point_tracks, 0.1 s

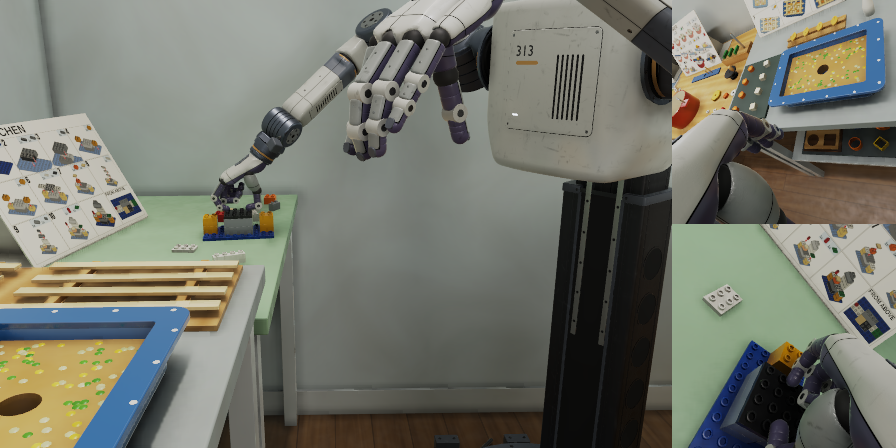R -226 -25 1388, -1 96 27, -99 2 -12, 21, tips 16 22 106, 17 72 108, 6 43 74, -10 40 66, -21 39 59. L 65 -76 518, 0 96 27, 82 -16 55, 96, tips 15 12 123, 21 -106 124, 4 -106 125, -13 -107 122, -28 -104 102. Base. Camera 1150, -1 -96 -26
0: (235.2, 160.5, 1.356)
1: (246.0, 211.8, 1.391)
2: (228.2, 212.2, 1.386)
3: (0.016, 0.022, 0.106)
4: (0.017, 0.072, 0.108)
5: (0.006, 0.043, 0.074)
6: (-0.010, 0.040, 0.066)
7: (-0.021, 0.039, 0.059)
10: (415.4, -14.0, 0.486)
11: (458.1, 130.0, 0.551)
12: (357.2, 140.1, 0.486)
13: (0.015, 0.012, 0.123)
14: (0.021, -0.106, 0.124)
15: (0.004, -0.106, 0.125)
16: (-0.013, -0.107, 0.122)
17: (-0.028, -0.104, 0.102)
base: (0.000, 0.000, 0.000)

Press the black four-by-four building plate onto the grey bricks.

0: (233.3, 162.6, 1.359)
1: (247.5, 213.6, 1.395)
2: (223.8, 214.3, 1.388)
3: (0.018, 0.014, 0.111)
4: (0.015, 0.086, 0.112)
5: (0.006, 0.043, 0.075)
6: (-0.010, 0.040, 0.067)
7: (-0.021, 0.039, 0.060)
10: (406.0, -12.3, 0.489)
11: (450.6, 130.6, 0.553)
12: (349.2, 141.4, 0.489)
